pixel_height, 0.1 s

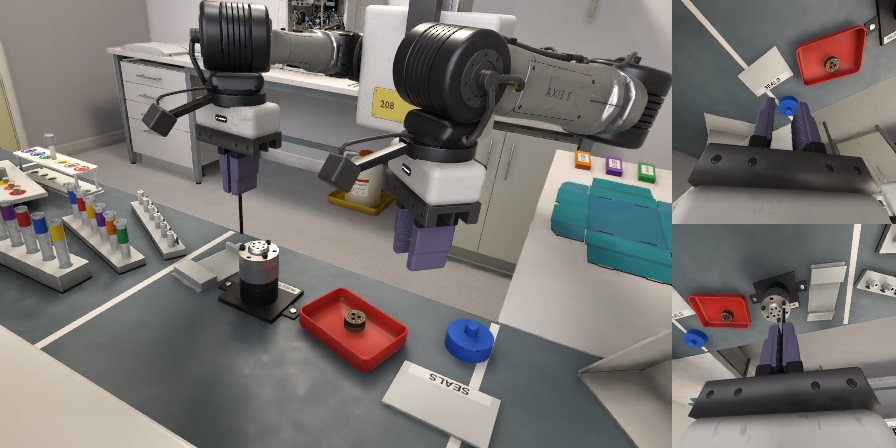R -110 224 541, 0 100 0, -84 0 54, 3. L 100 225 393, 0 100 0, -28 0 96, 24. Base. Camera 414, 3 46 89, 100 -6 0

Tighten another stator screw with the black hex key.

R239180190500500500497 L418248189 B500500500
